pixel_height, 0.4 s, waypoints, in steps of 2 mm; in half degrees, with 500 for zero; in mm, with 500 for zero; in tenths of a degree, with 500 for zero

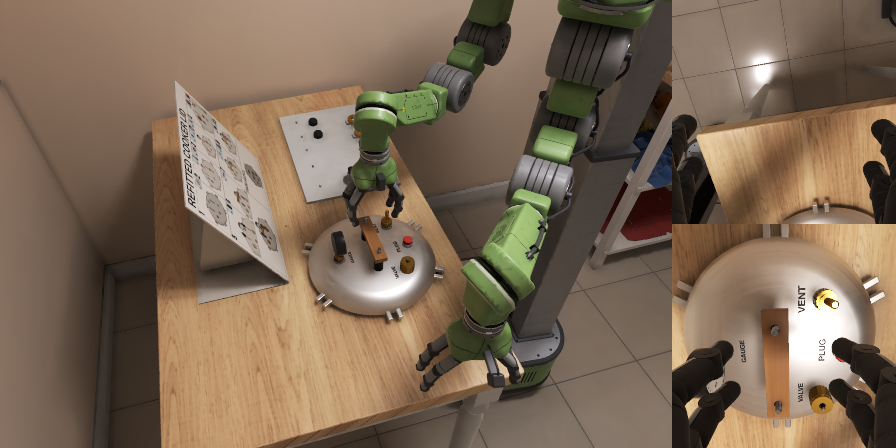R 57 803 821, 0 100 0, 96 0 26, 76, tips 18 -47 151, 18 45 151, -18 45 151, -18 -45 151. L 195 792 419, 0 100 1, -100 0 -7, 126, tips 18 74 147, 18 -74 147, -18 -74 147, -18 74 147. Base. Camera 1730, -2 72 70, 100 3 0

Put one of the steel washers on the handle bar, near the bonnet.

R372209463500500500550t500472496i500528496m500528496r500471496 L466370469 B500500500
